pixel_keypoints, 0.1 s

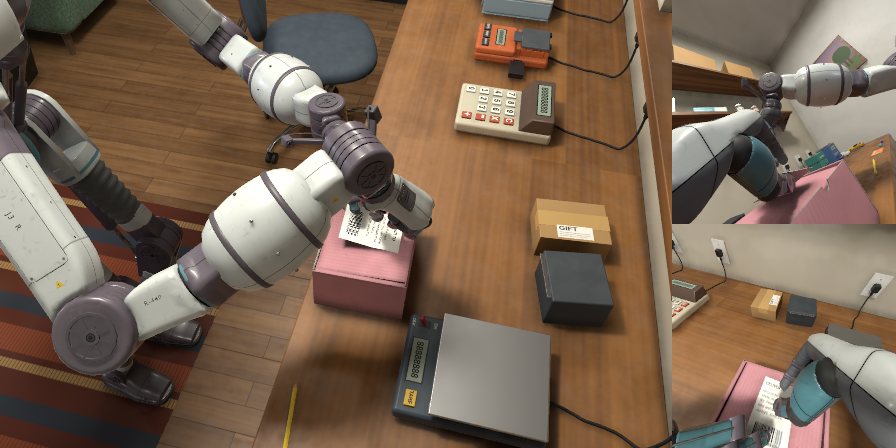R 96 -8 1111, -22 27 94, 91 39 10, 6, tips 22 39 153, 24 77 155, 9 54 93. L 31 -33 1155, 21 96 -17, -18 21 96, 9, tips 22 -37 154, 23 -78 155, 9 -54 93. Base. Camera 1743, 0 -66 -75

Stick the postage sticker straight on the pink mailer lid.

R578464504548490503558497503t500500501i500499500m500500501 L502383500514474498517470502t500500499i500500500m500500499 B500500500
